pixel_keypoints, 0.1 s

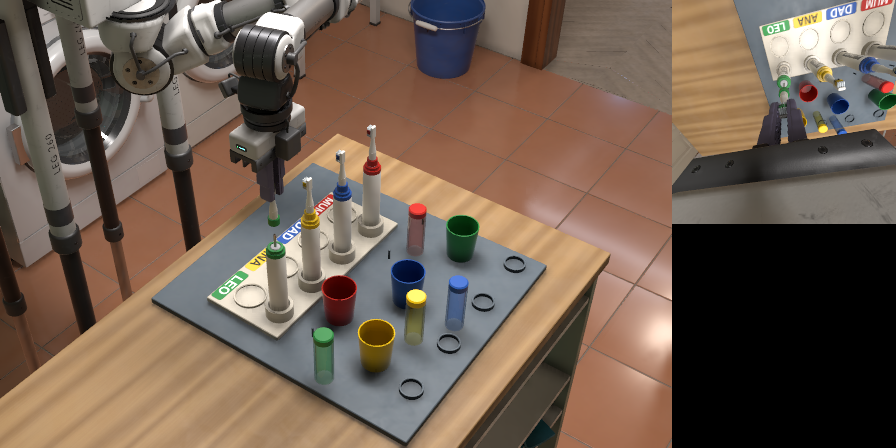R -92 -50 1378, 0 75 66, 58 -54 61, 10. Base. Camera 1151, -1 -75 -66

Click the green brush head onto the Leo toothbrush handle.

R431353506432460507440449503 B500500500
